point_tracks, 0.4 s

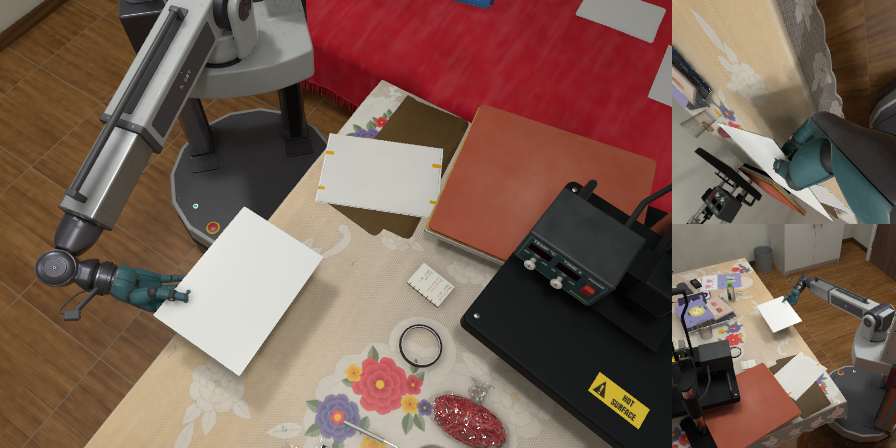R -292 141 942, 96 -5 -26, 25 50 83, 0, tips 16 44 121, 20 55 121, 2 54 122, -12 53 118, -28 53 107. Camera 1014, 0 -45 -89
0: (128.5, 297.4, 0.973)
1: (179.5, 294.6, 0.934)
2: (184.8, 298.5, 0.951)
3: (0.016, 0.044, 0.121)
4: (0.020, 0.055, 0.121)
5: (0.002, 0.054, 0.122)
6: (-0.012, 0.053, 0.118)
7: (-0.028, 0.053, 0.107)

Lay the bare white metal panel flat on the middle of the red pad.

0: (171.1, 278.4, 0.963)
1: (225.0, 273.0, 0.925)
2: (229.6, 277.3, 0.943)
3: (0.021, 0.083, 0.092)
4: (0.019, 0.031, 0.110)
5: (0.005, 0.041, 0.116)
6: (-0.012, 0.051, 0.118)
7: (-0.028, 0.053, 0.106)
